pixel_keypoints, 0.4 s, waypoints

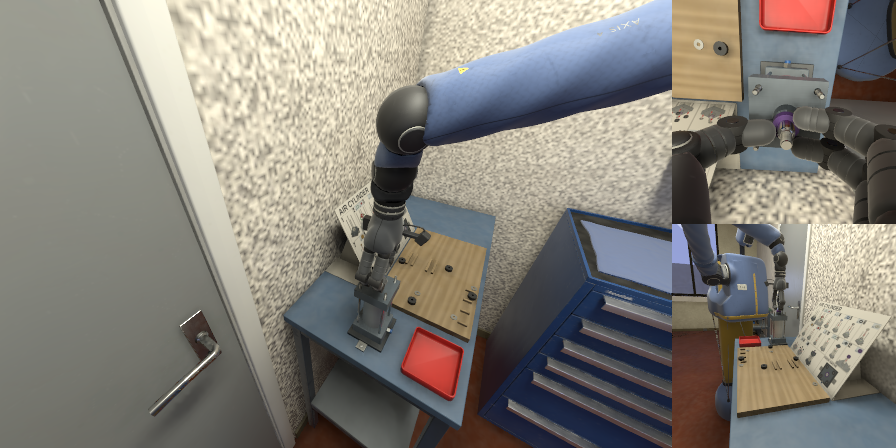R 102 124 570, 1 83 56, -54 48 -70, 14, tips 0 -19 158, 15 17 160, -15 18 160. Base. Camera 618, 0 -83 -56

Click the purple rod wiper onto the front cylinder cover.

R548521509544576499540585516t500516491i500488494m500486493 B500500500
